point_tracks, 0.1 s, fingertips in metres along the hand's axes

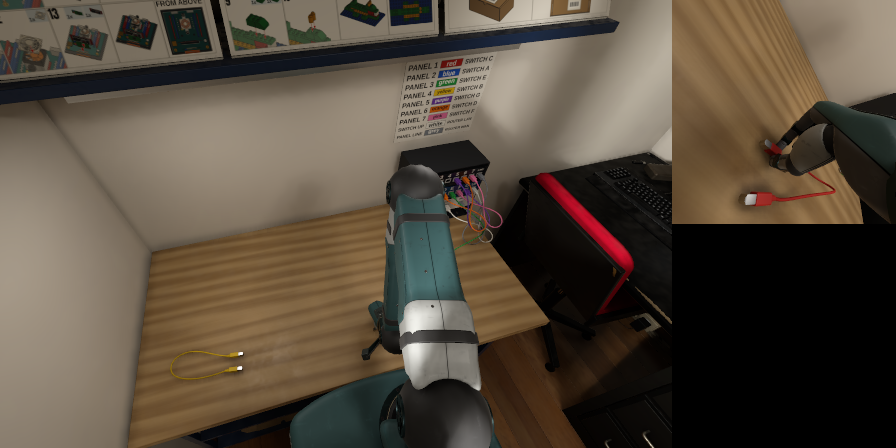R 139 303 960, 24 57 78, -31 -72 62, 2, tips 14 34 125, 16 58 125, 6 44 74. Base. Head -15 49. Camera 1737, 0 -66 -75
0: (375.2, 308.4, 0.866)
1: (382.3, 326.0, 0.953)
2: (379.4, 319.2, 0.967)
3 thumb: (0.014, 0.034, 0.125)
4 index: (0.016, 0.058, 0.125)
5 middle: (0.006, 0.044, 0.074)
base: (0.000, 0.000, 0.000)
head: (-0.259, 0.850)

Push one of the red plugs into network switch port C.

0: (380.4, 303.6, 0.873)
1: (381.7, 324.4, 0.958)
2: (380.3, 318.2, 0.971)
3 thumb: (0.016, 0.041, 0.123)
4 index: (0.016, 0.053, 0.124)
5 middle: (0.006, 0.044, 0.071)
